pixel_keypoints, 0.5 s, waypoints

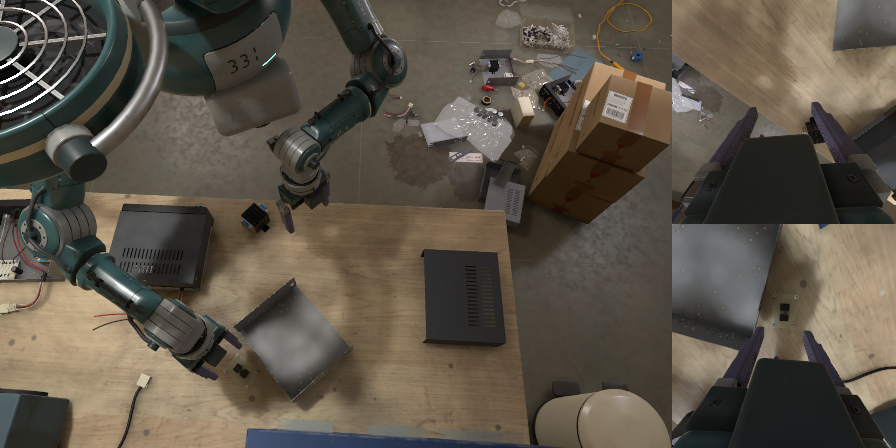R -210 253 854, 12 48 87, -58 74 -33, 58. L -58 -21 921, 1 41 91, -74 61 -27, 80. Camera 935, -1 -41 -91

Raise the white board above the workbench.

R374684550
